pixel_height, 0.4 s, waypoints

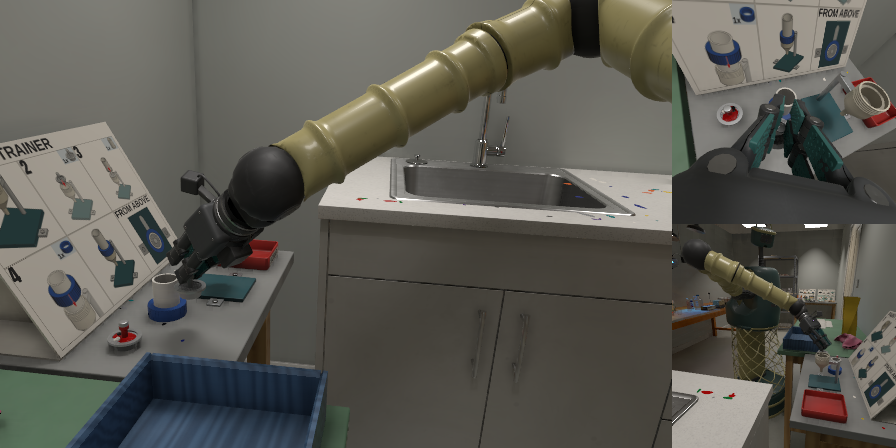R -206 292 689, -58 65 49, 65 1 76, 11. Camera 404, 1 31 95, 100 -4 0

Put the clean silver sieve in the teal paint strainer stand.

R207197186500511500489
